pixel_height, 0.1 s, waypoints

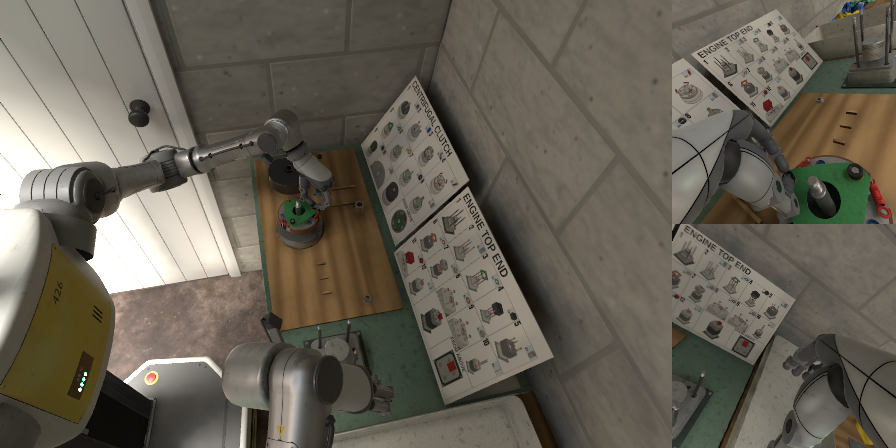R 30 730 167, 0 100 0, 100 0 7, 104, tips 9 -10 133, 25 112 135, 7 113 135, -11 113 131. L -38 931 716, -4 98 -18, -90 4 44, 0, tips 18 -39 122, 20 -62 123, 7 -47 72, -11 -46 63. Base. Camera 1041, 2 82 57, 100 -2 0

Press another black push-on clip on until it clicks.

R343395311 L313209092500500500500t503477490i503522487m500500497r500499498 B500500500
